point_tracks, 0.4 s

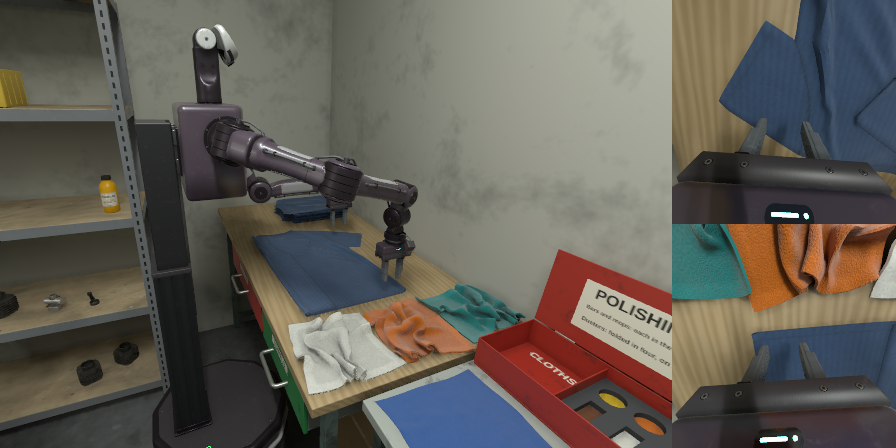R 183 171 1152, -3 94 34, -90 13 -43, 42. L 12 -8 1613, -4 94 34, -89 12 -43, 49. Base. Camera 1441, 3 -94 -34
0: (393.4, 241.3, 1.111)
1: (397.9, 273.0, 1.166)
2: (382.4, 276.6, 1.139)
10: (338.6, 196.2, 1.572)
11: (330.8, 222.1, 1.599)
12: (344.1, 220.3, 1.628)
base: (0.000, 0.000, 0.000)

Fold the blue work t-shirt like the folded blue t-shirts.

0: (399.7, 246.1, 1.131)
1: (404.0, 277.0, 1.185)
2: (388.8, 280.7, 1.158)
10: (348.1, 200.7, 1.586)
11: (340.4, 226.3, 1.613)
12: (353.4, 224.4, 1.642)
